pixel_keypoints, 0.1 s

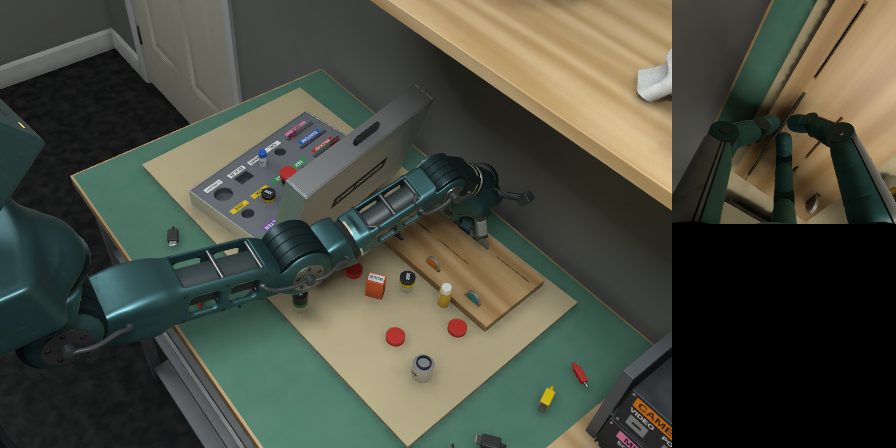R 262 1 1310, 20 51 84, -74 64 -21, 11, tips 0 -14 152, 12 7 152, -12 7 152. Base. Camera 1900, 1 -67 -75

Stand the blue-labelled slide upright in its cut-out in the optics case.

R633445502642488503628506502t500500500i500500500m500500500 B500500500
